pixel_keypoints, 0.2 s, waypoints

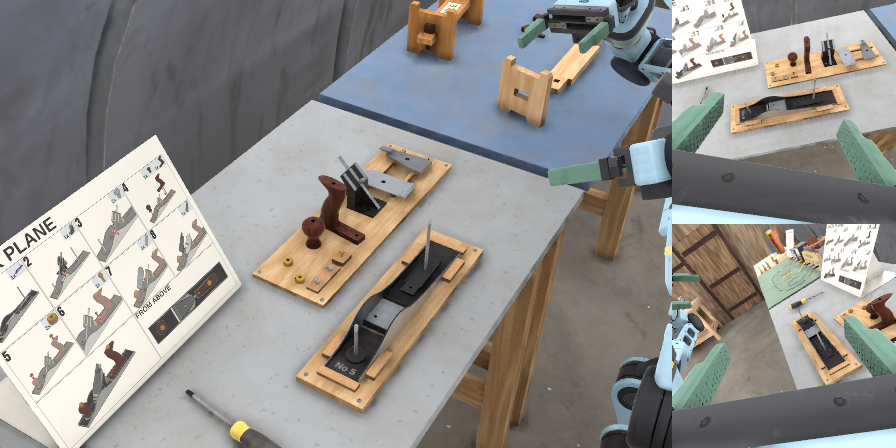R 374 -312 1460, -66 58 -48, -69 -21 69, 110. L 315 -67 1078, -67 9 73, 72 -16 68, 110. Base. Camera 1025, 0 -78 -63

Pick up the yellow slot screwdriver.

R751181500 L836399500 B508527492
